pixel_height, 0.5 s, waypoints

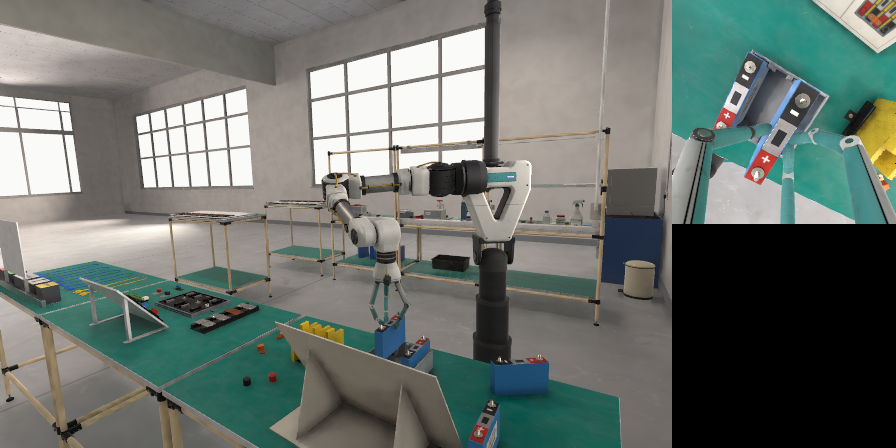R 143 473 1080, 1 100 3, -81 -1 59, 17, tips 0 -24 199, 4 9 196, -4 9 195. Base. Camera 622, -1 14 99, 100 4 0

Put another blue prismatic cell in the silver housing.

R387327137497500502501t500532489i480480487m520480487 B500500500
